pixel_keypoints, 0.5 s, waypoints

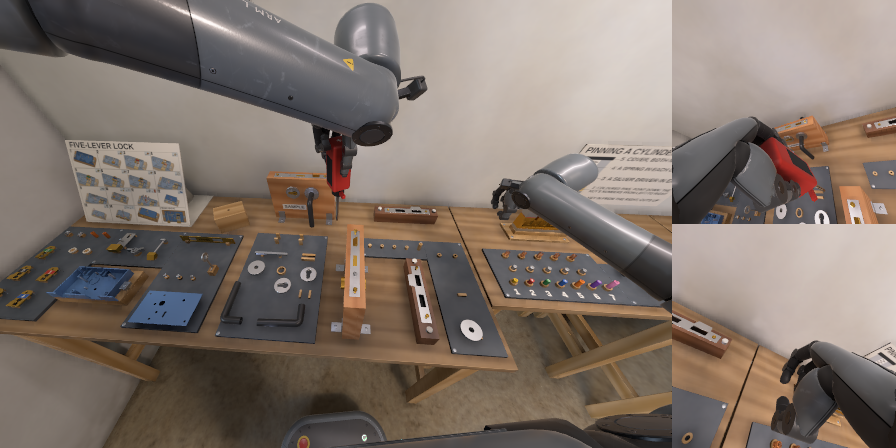R 483 -35 667, 0 70 71, 32 -67 67, 8, tips 18 29 108, 25 63 109, 6 44 75, -13 40 66. L 5 -126 464, -1 70 71, 42 65 -64, 35, tips 18 -21 123, 26 -73 124, 6 -73 124, -14 -43 56. Base. Camera 612, 0 -70 -71

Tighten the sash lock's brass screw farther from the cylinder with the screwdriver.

R684430499661487495659475504t500500500i500500500m500500500r500500498 L529316450529422468519407451t506454479i498526492m500524490r500500500 B500500500
